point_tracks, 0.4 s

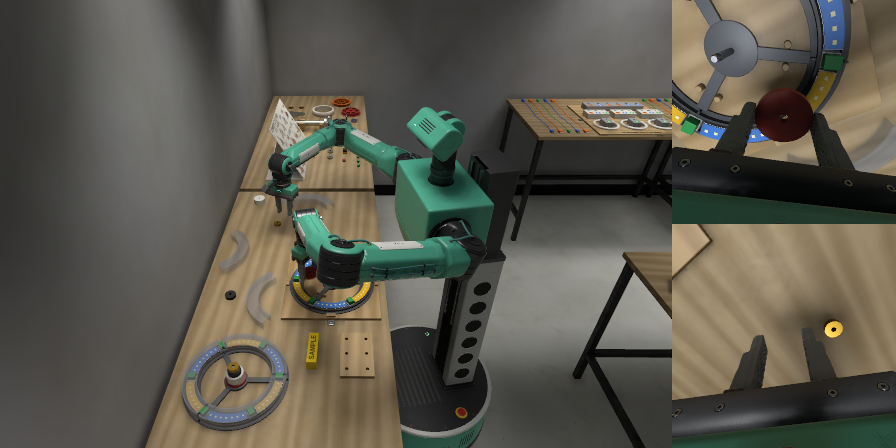R -203 -52 1767, 1 82 58, -90 -24 35, 37. L -92 159 1506, 1 82 58, -58 47 -66, 57. Base. Camera 1104, -1 -82 -58
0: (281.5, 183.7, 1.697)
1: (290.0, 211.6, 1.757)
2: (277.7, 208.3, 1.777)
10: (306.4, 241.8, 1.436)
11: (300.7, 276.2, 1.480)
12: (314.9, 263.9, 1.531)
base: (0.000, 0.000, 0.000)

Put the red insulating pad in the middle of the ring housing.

0: (281.5, 183.7, 1.697)
1: (290.0, 211.6, 1.757)
2: (277.6, 208.3, 1.777)
10: (328.6, 235.8, 1.466)
11: (323.4, 269.6, 1.510)
12: (334.8, 258.0, 1.559)
